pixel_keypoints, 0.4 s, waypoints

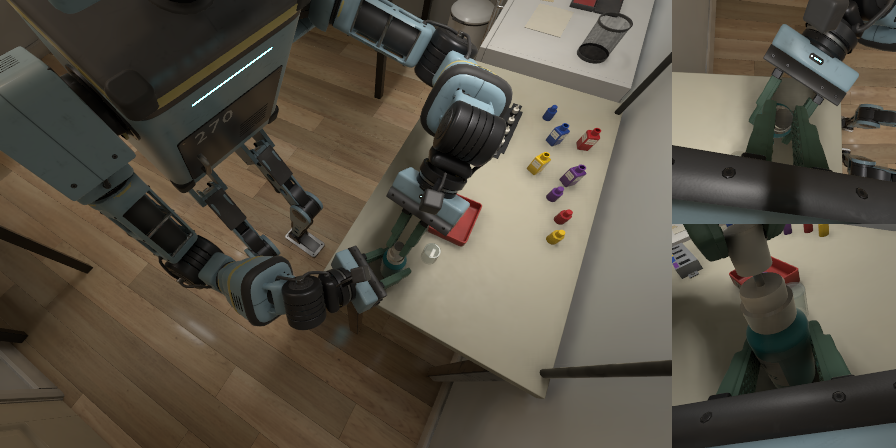R 122 77 629, 84 -27 46, 48 77 -42, 45. L 110 36 541, -33 76 56, -75 -57 33, 16. Base. Camera 1442, -6 -45 -89

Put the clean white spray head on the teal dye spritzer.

R510588512550541510565573518 L595453526555528521568542526 B500500500
